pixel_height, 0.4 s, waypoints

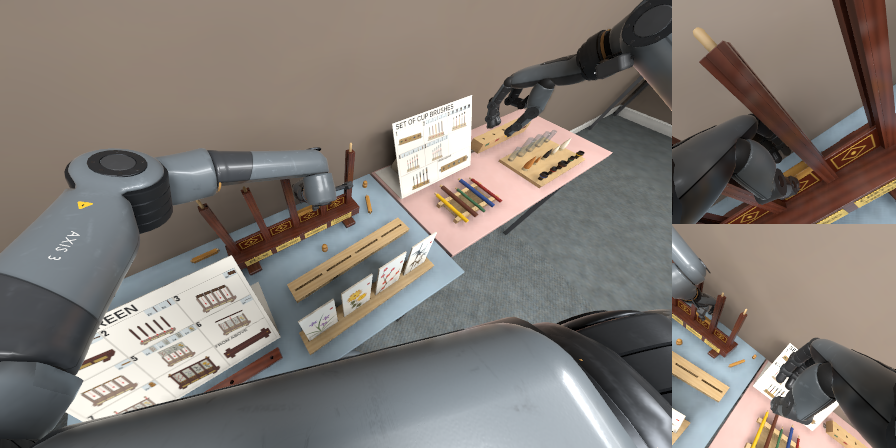R 353 267 443, 0 100 0, -53 0 85, 20, tips 17 29 124, 25 65 125, 6 65 125, -13 40 67. L -85 579 494, -3 99 11, 53 11 -84, 31, tips 17 -23 124, 26 -71 125, 6 -70 125, -13 -40 66. Base. Head -12 55. Camera 721, 0 82 57, 100 0 0

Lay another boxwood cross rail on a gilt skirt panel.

R555135455500500500501t500499500i500500500m500501500r500500500 L305165297500500500499t500500500i500501500m500499500r500500501
